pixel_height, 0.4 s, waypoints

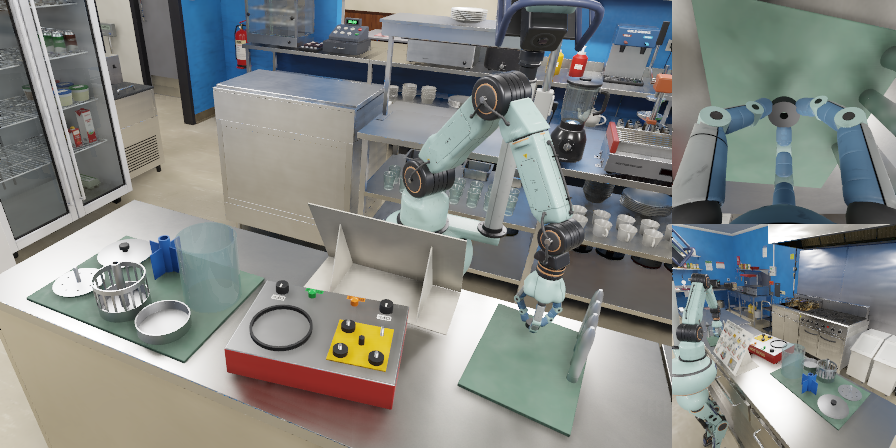R 519 790 896, 0 100 0, 60 0 -80, 27, tips 0 -22 146, 19 11 146, -18 10 147. Base. Camera 852, 2 50 86, 100 -3 0

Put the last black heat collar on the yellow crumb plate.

R499319089500506501485t500512495i486491493m514490492 B500500500
